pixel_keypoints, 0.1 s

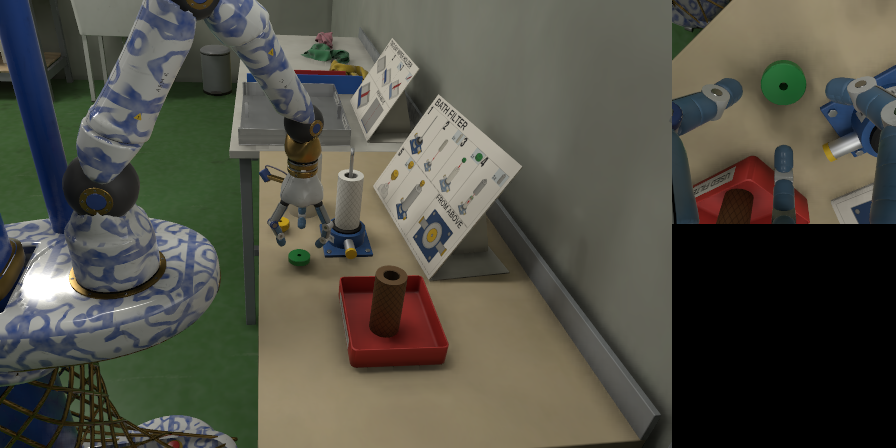R -74 23 1108, -6 84 54, 86 -24 46, 72, tips 0 -44 146, 38 22 146, -38 22 147. Base. Camera 691, 6 -84 -54

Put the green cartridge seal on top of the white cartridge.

R465460516446541516480525514i500500500m500501499 B500500500
